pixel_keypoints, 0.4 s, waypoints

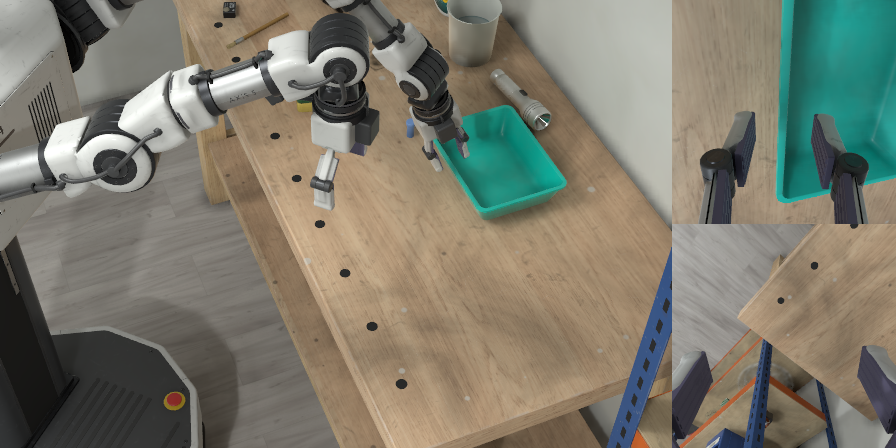R 7 -60 1482, 1 66 75, 40 -69 60, 96. L 198 -120 1957, 28 55 79, 89 -46 1, 40. Camera 2363, -2 -66 -75

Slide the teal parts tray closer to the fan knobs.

R503332500 L603357519632407518602431518
